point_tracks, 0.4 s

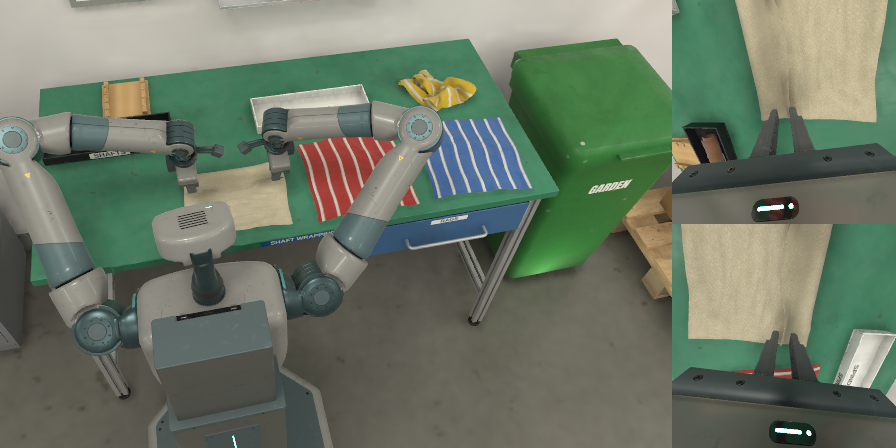R -168 -143 1713, -12 35 93, -22 -92 32, 20. L -390 -107 1671, -11 35 93, 21 92 -32, 20. Base. Camera 2195, 5 -60 -80
0: (275.0, 151.2, 1.601)
1: (275.2, 177.6, 1.707)
2: (272.5, 164.5, 1.719)
10: (185.1, 163.7, 1.560)
11: (191.1, 190.0, 1.665)
12: (189.1, 176.5, 1.678)
base: (0.000, 0.000, 0.000)

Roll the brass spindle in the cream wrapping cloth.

0: (270.5, 139.9, 1.585)
1: (273.4, 173.1, 1.681)
2: (266.8, 157.0, 1.702)
10: (164.9, 151.7, 1.533)
11: (172.7, 183.8, 1.631)
12: (170.9, 170.0, 1.649)
